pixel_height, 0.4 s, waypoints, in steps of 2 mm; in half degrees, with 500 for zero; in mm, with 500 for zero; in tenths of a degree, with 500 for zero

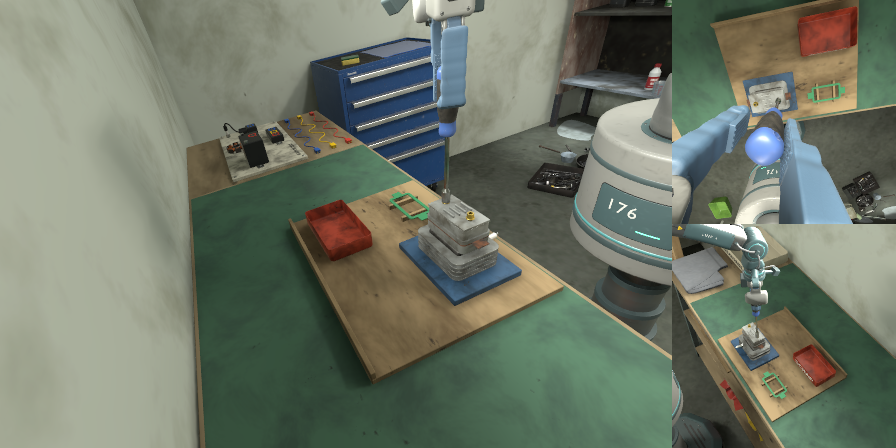R 141 157 530, 1 100 0, 8 0 100, 43. Base. Camera 1317, -9 57 82, 99 16 0

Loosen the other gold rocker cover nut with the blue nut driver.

R454089580500583501500
